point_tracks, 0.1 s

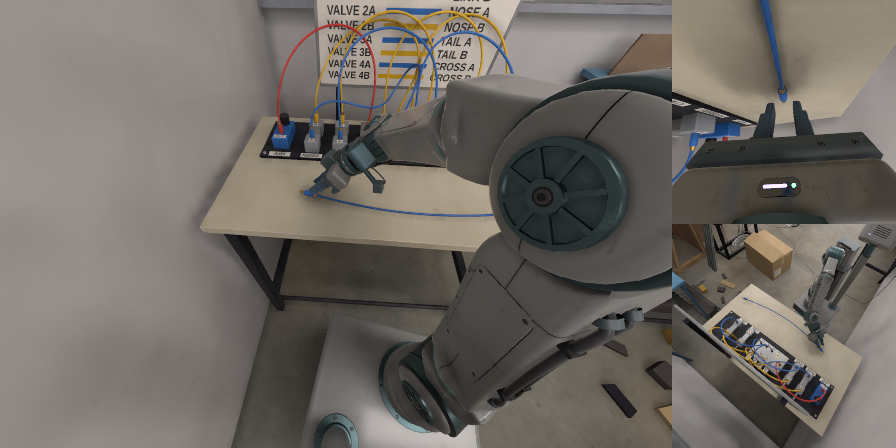R -51 -102 592, -64 28 71, -31 75 -58, 25. Base. Camera 454, 0 -61 -79
0: (346.5, 162.9, 0.506)
1: (318.7, 179.0, 0.605)
2: (312.5, 190.2, 0.579)
base: (0.000, 0.000, 0.000)

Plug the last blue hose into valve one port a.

0: (340.1, 165.9, 0.520)
1: (313.9, 181.2, 0.619)
2: (307.7, 192.2, 0.593)
